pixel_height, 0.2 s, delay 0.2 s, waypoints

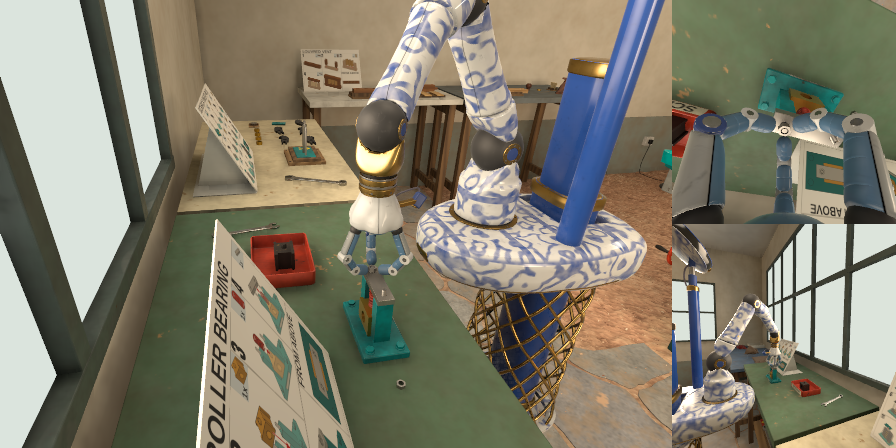R 73 400 602, 1 100 -1, 1 -1 -100, 22, tips 0 -19 132, 16 10 132, -16 10 133. Base. Camera 508, 1 46 89, 100 -2 0

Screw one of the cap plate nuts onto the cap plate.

R372269108500442501501t500500500i501500500m500500500 B500500500
